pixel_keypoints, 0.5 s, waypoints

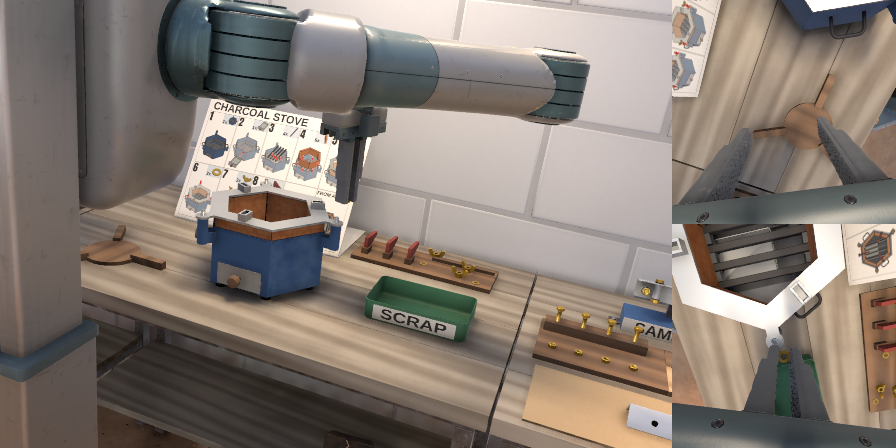R 19 -53 1255, -10 93 36, 67 -20 72, 14. L -381 -125 1367, -11 93 35, 13 36 -92, 82. Base. Camera 589, 11 -93 -35

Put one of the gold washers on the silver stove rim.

R510359495499454498507452490 L312319499309417500316396500 B500500500
